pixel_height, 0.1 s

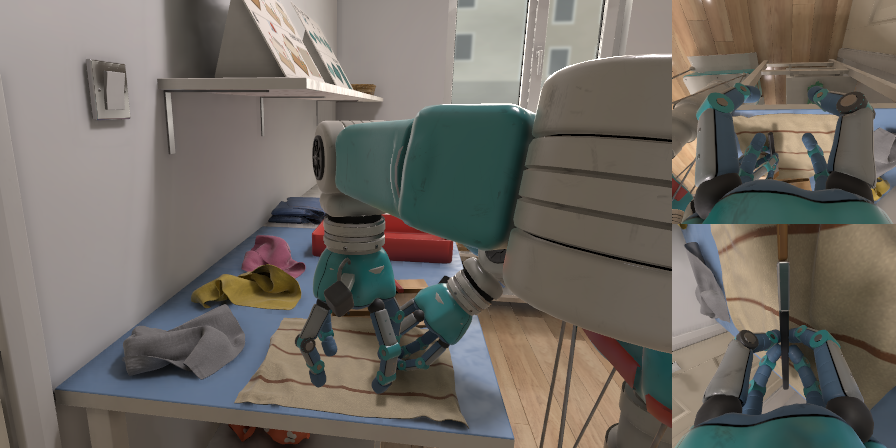R 81 342 607, -70 70 12, 36 50 -79, 12, tips 0 -11 123, 13 0 123, 0 14 122, -11 0 122. L 19 259 439, 0 100 -1, -82 0 -57, 70, tips 0 42 123, 41 0 123, 0 -42 123, -41 0 123. Base. Camera 371, 0 24 97, 100 0 0

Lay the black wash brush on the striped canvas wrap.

R391353026501500504488t500505498i493500497m501494498r505500497 L352361112500500500501t500500500i500500500m500500500r500500500 B500500500
